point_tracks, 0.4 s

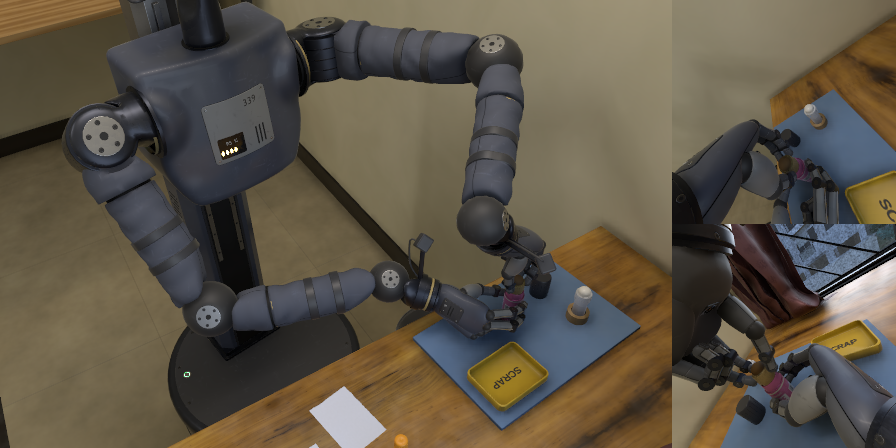R 310 137 1100, 89 -8 45, 40 60 -69, 26, tips 16 25 124, 24 66 126, 6 66 125, -10 43 56, -22 41 51. L 311 98 1068, 5 74 68, -77 46 -45, 19, tips 15 -29 124, 24 -63 125, 6 -63 126, -10 -42 56, -22 -42 51. Base. Camera 914, -5 -74 -67
0: (456.6, 310.2, 1.046)
1: (503.2, 291.9, 1.116)
2: (518.8, 309.8, 1.085)
3: (0.016, 0.025, 0.124)
4: (0.024, 0.066, 0.126)
5: (0.006, 0.066, 0.125)
6: (-0.010, 0.043, 0.056)
7: (-0.022, 0.041, 0.051)
10: (527.5, 229.2, 0.987)
11: (509.2, 286.1, 1.060)
12: (523.7, 274.6, 1.077)
13: (0.015, -0.029, 0.124)
14: (0.024, -0.063, 0.125)
15: (0.006, -0.063, 0.126)
16: (-0.010, -0.042, 0.056)
17: (-0.022, -0.042, 0.051)
base: (0.000, 0.000, 0.000)

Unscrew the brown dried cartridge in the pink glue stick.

0: (456.2, 311.7, 1.048)
1: (505.2, 296.4, 1.113)
2: (515.7, 308.7, 1.092)
3: (0.017, 0.060, 0.110)
4: (0.021, 0.045, 0.118)
5: (0.005, 0.049, 0.118)
6: (-0.011, 0.042, 0.056)
7: (-0.021, 0.041, 0.052)
10: (528.2, 229.3, 0.987)
11: (508.1, 287.3, 1.058)
12: (526.2, 273.5, 1.078)
13: (0.015, -0.024, 0.124)
14: (0.024, -0.068, 0.125)
15: (0.005, -0.068, 0.126)
16: (-0.010, -0.041, 0.056)
17: (-0.021, -0.041, 0.052)
base: (0.000, 0.000, -0.001)
